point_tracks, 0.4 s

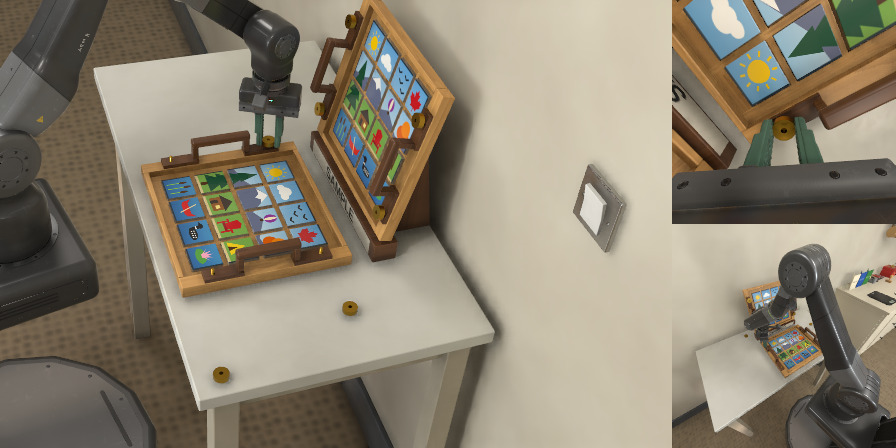R -129 -163 1876, -8 74 67, -99 -12 2, 23. Base. Camera 2019, 8 -74 -67
0: (270.0, 85.7, 1.795)
1: (279.0, 139.1, 1.875)
2: (256.6, 136.4, 1.876)
base: (0.000, 0.000, 0.000)

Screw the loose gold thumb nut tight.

0: (269.7, 85.8, 1.795)
1: (278.8, 143.4, 1.866)
2: (256.5, 132.4, 1.886)
